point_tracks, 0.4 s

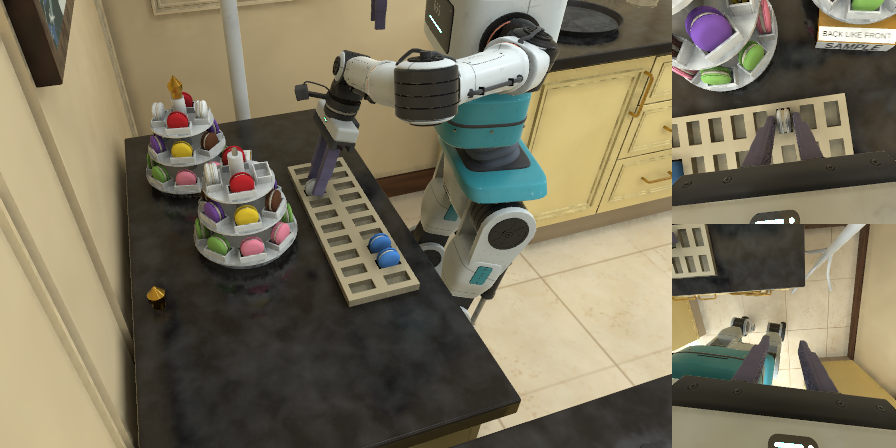R 101 -492 1303, 0 77 64, -10 -63 77, 50. L -42 -84 1152, -29 79 53, -31 -60 73, 31. Base. Camera 707, -1 -77 -64
0: (379.3, -34.9, 1.227)
1: (379.3, 23.8, 1.276)
2: (374.6, 13.7, 1.330)
10: (331.1, 133.7, 1.088)
11: (311.7, 177.1, 1.171)
12: (318.5, 190.3, 1.133)
base: (0.000, 0.000, 0.000)

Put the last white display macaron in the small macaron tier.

0: (379.2, -34.8, 1.227)
1: (379.3, 23.8, 1.276)
2: (374.6, 13.8, 1.330)
10: (331.2, 133.8, 1.088)
11: (312.8, 179.1, 1.165)
12: (317.4, 188.2, 1.139)
